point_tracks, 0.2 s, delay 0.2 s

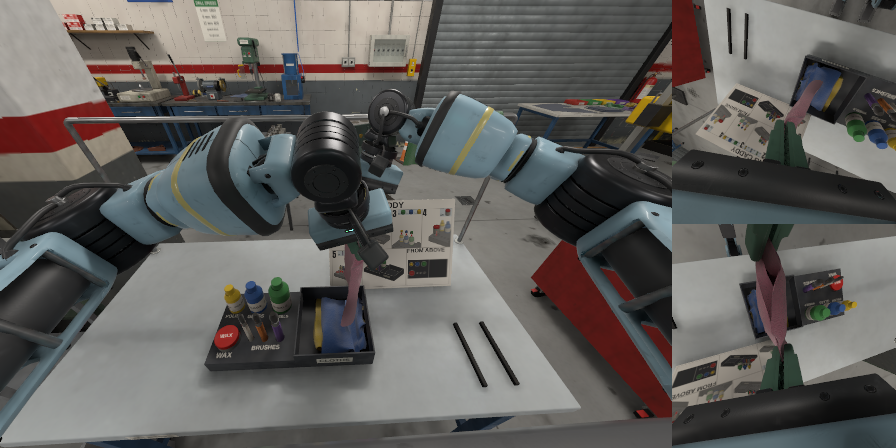R 44 -20 496, -27 84 47, -96 -19 -21, 3. L 46 49 397, 26 56 78, -96 26 13, 3. Base. Camera 1454, 0 -79 -62
0: (373.9, 161.4, 0.439)
1: (359.8, 214.9, 0.498)
2: (349.9, 212.9, 0.493)
10: (345.3, 209.4, 0.303)
11: (354.4, 252.4, 0.399)
12: (367.0, 249.2, 0.396)
base: (0.000, 0.000, 0.000)

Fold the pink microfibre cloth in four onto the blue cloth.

0: (370.8, 182.9, 0.466)
1: (363.1, 231.5, 0.528)
2: (353.6, 230.5, 0.524)
10: (360.7, 234.9, 0.333)
11: (359.4, 270.3, 0.429)
12: (371.7, 268.2, 0.427)
